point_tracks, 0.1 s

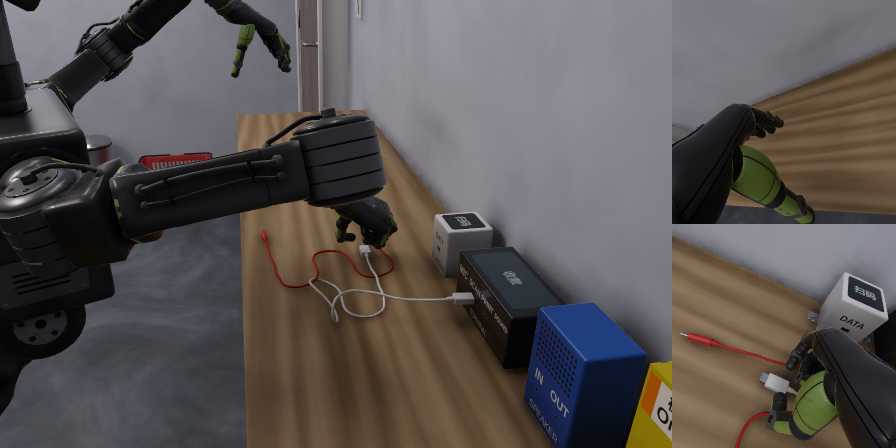R 50 35 1056, -10 73 68, 99 -1 15, 16, tips 17 25 106, 17 69 108, 6 43 74, -10 40 66, -22 39 59. L -158 -327 1209, 0 90 43, -85 22 -47, 96, tips 15 12 123, 21 -106 124, 4 -106 125, -13 -107 122, -28 -104 102. Base. Camera 512, 0 -90 -43
0: (371.1, 192.1, 0.975)
1: (352.4, 241.9, 1.054)
2: (371.7, 241.7, 1.059)
3: (0.017, 0.025, 0.106)
4: (0.017, 0.069, 0.108)
5: (0.006, 0.043, 0.074)
6: (-0.010, 0.040, 0.066)
7: (-0.022, 0.039, 0.059)
10: (257.0, 7.6, 1.157)
11: (234.6, 70.9, 1.181)
12: (284.9, 65.6, 1.236)
13: (0.015, 0.012, 0.123)
14: (0.021, -0.106, 0.124)
15: (0.004, -0.106, 0.125)
16: (-0.013, -0.107, 0.122)
17: (-0.028, -0.104, 0.102)
base: (0.000, 0.000, 0.000)

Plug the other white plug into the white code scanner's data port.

0: (371.5, 193.9, 0.976)
1: (352.6, 243.6, 1.054)
2: (372.2, 243.4, 1.060)
3: (0.017, 0.024, 0.107)
10: (257.1, 7.7, 1.157)
11: (234.6, 70.9, 1.182)
12: (285.0, 65.6, 1.236)
